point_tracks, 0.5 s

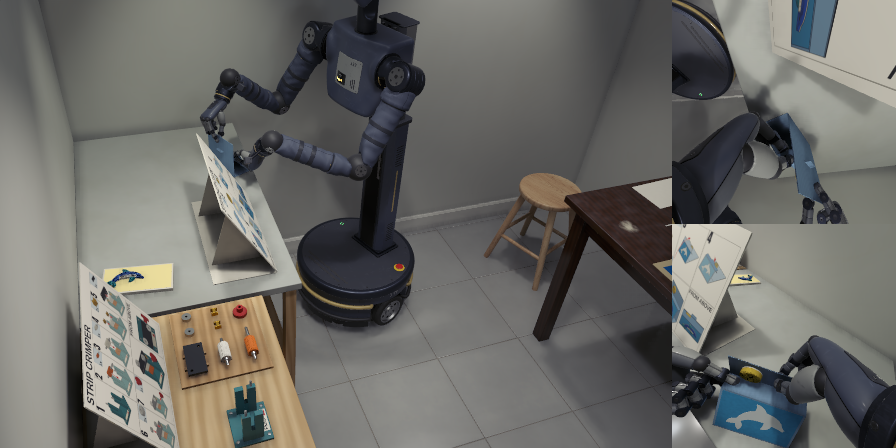R -425 -306 2199, 13 93 35, -76 32 -57, 0, tips 15 39 124, 17 50 125, 6 45 63, -10 43 56, -22 42 51. L -360 -243 2191, -80 -29 53, -15 -75 -65, 0, tips 15 -40 124, 17 -51 125, 6 -45 63, -10 -43 56, -22 -42 51. Base. Camera 1257, 5 -79 -62
0: (209.9, 104.6, 2.157)
1: (219.0, 137.2, 2.204)
2: (214.2, 138.5, 2.193)
3: (0.015, 0.039, 0.124)
4: (0.017, 0.050, 0.125)
5: (0.006, 0.045, 0.063)
6: (-0.010, 0.043, 0.056)
7: (-0.022, 0.042, 0.051)
10: (259.2, 163.1, 2.128)
11: (233.8, 152.8, 2.185)
12: (235.3, 157.4, 2.198)
13: (0.015, -0.040, 0.124)
14: (0.017, -0.051, 0.125)
15: (0.006, -0.045, 0.063)
16: (-0.010, -0.043, 0.056)
17: (-0.022, -0.042, 0.051)
base: (0.000, 0.000, 0.000)

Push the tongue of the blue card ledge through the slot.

0: (209.9, 104.7, 2.157)
1: (219.0, 137.3, 2.204)
2: (214.1, 138.7, 2.193)
3: (0.015, 0.038, 0.124)
4: (0.017, 0.052, 0.125)
7: (-0.021, 0.041, 0.052)
10: (258.3, 163.9, 2.125)
11: (233.9, 152.9, 2.184)
12: (235.1, 157.7, 2.196)
13: (0.015, -0.038, 0.124)
14: (0.017, -0.052, 0.125)
